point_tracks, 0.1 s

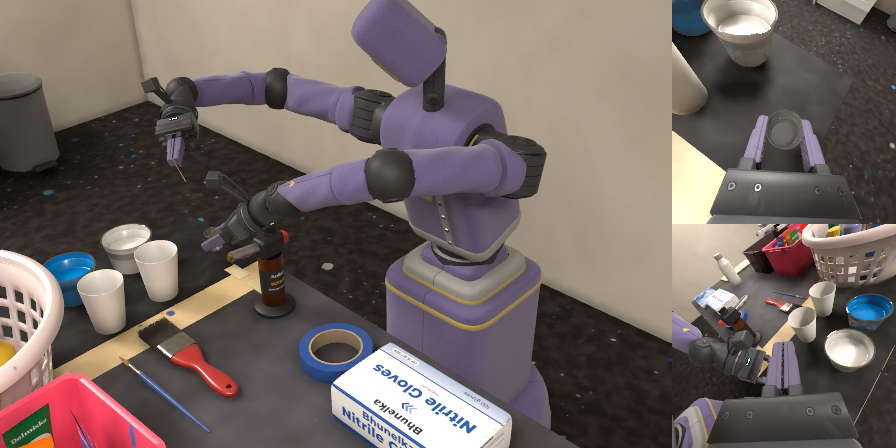R -288 -118 1369, 6 75 -65, -97 21 14, 1. L -226 27 1418, -76 39 52, 29 -51 81, 35. Camera 792, -4 -85 -52
0: (178.5, 112.5, 1.448)
1: (179.2, 155.6, 1.368)
2: (168.4, 158.1, 1.371)
10: (259.1, 211.7, 1.357)
11: (219.1, 229.9, 1.441)
12: (206.6, 245.6, 1.396)

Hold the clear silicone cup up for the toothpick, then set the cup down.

0: (178.5, 112.7, 1.447)
1: (179.2, 155.8, 1.367)
2: (168.5, 158.3, 1.370)
10: (258.0, 201.7, 1.345)
11: (217.6, 220.8, 1.429)
12: (205.4, 235.9, 1.386)
